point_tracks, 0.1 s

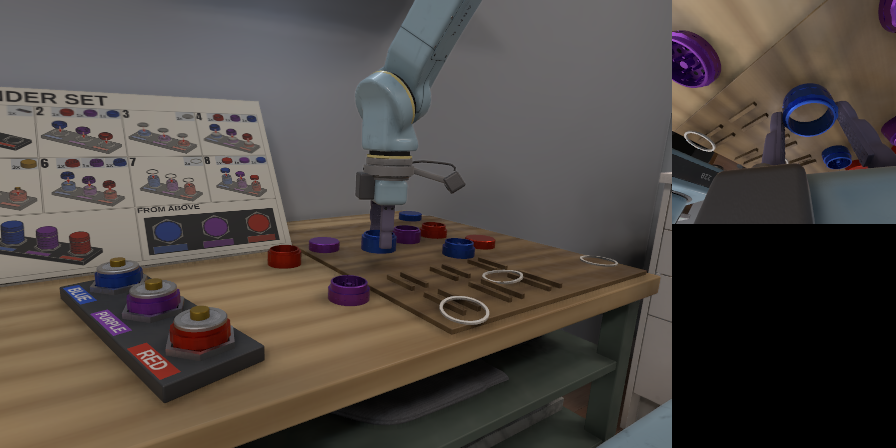R 70 21 626, -3 98 21, -15 -21 97, 51. Base. Camera 206, 2 -98 -21
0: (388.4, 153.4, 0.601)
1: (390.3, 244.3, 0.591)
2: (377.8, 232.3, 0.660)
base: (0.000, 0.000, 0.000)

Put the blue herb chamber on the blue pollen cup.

0: (354.4, 146.2, 0.578)
1: (361.9, 239.4, 0.576)
2: (340.7, 229.6, 0.630)
